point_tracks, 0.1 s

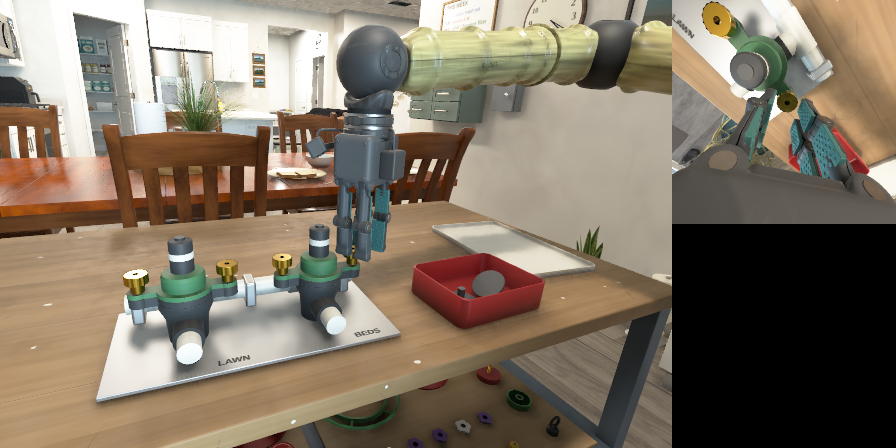R 36 23 532, -3 95 31, 56 -24 79, 31. Camera 1105, 4 -95 -31
0: (365.6, 153.8, 0.496)
1: (351.0, 244.4, 0.512)
2: (369.5, 234.6, 0.553)

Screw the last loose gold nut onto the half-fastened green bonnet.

0: (366.7, 153.9, 0.501)
1: (360.0, 244.9, 0.513)
2: (363.2, 232.8, 0.562)
